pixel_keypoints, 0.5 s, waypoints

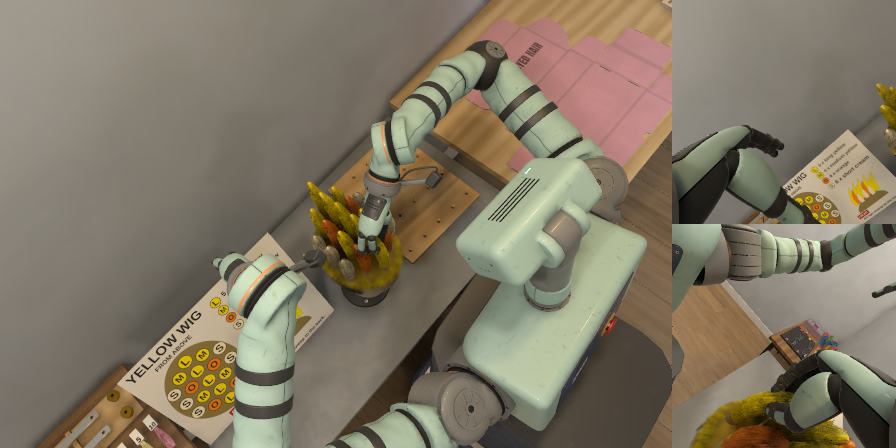R 77 34 1002, 14 50 85, -55 76 -35, 10, tips 14 29 104, 19 51 105, 4 53 105. L -125 91 817, 12 41 91, 79 52 -34, 81, tips 13 10 103, 18 -89 104, 3 -90 105. Base. Camera 1302, -12 -41 -91

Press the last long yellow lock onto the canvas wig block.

R536481518543524514538536518t502528486i498487494m500486494 L393547500 B500500500
